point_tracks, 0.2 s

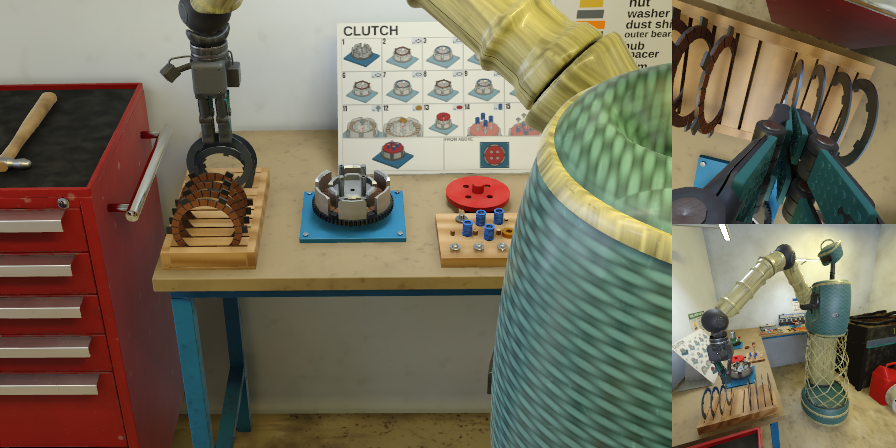R -213 -164 1650, 1 84 54, 2 -54 84, 2. Base. Camera 895, -3 -85 -53
0: (210.2, 68.9, 1.585)
1: (215.1, 134.2, 1.641)
2: (216.6, 128.6, 1.659)
base: (0.000, 0.000, 0.000)

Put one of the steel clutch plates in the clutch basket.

0: (221.9, 51.8, 1.547)
1: (222.9, 116.4, 1.613)
2: (223.9, 110.4, 1.629)
